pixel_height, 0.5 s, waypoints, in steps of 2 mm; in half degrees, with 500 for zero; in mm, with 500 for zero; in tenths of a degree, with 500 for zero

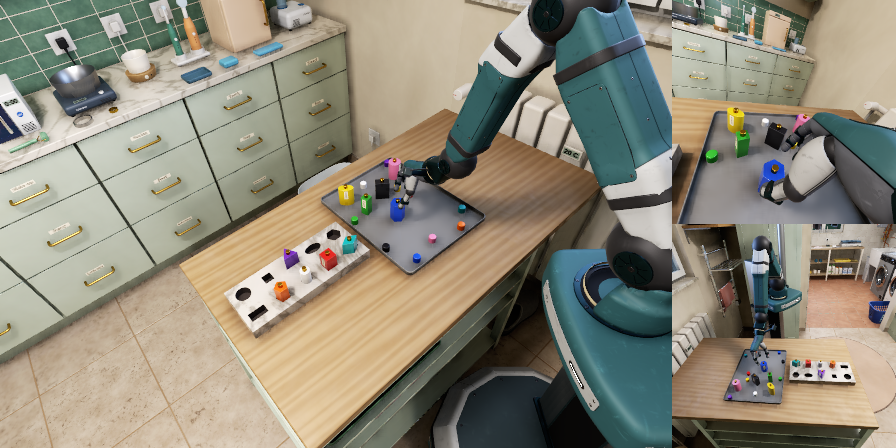R 104 701 773, -40 91 -2, -5 0 100, 35, tips 15 12 125, 15 81 126, 7 44 74. Base. Camera 1550, -6 72 70, 100 9 0

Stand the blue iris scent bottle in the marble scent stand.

R398202410500500500488t500507500i500489500m500500500 B500500500
